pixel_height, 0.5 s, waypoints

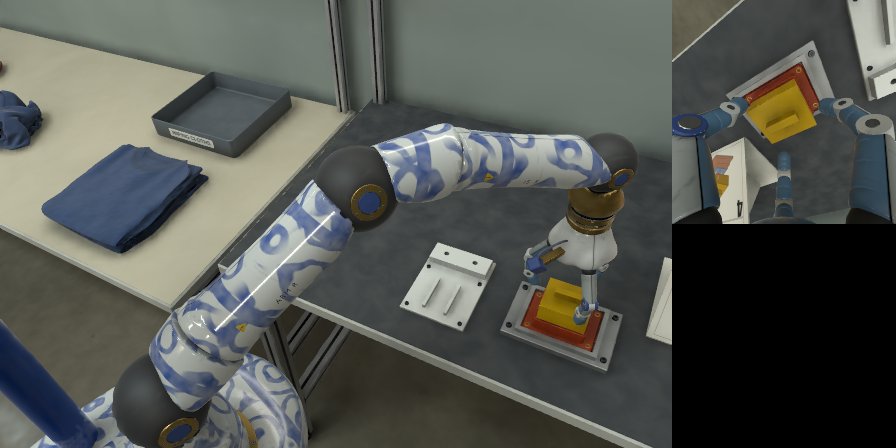R 295 710 548, 1 100 0, 1 0 100, 89, tips 0 -53 146, 45 26 146, -46 26 146. Base. Camera 810, -7 69 72, 99 10 0

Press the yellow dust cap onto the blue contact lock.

R578256175500500500501t500499500i501500500m499500500 B500500500
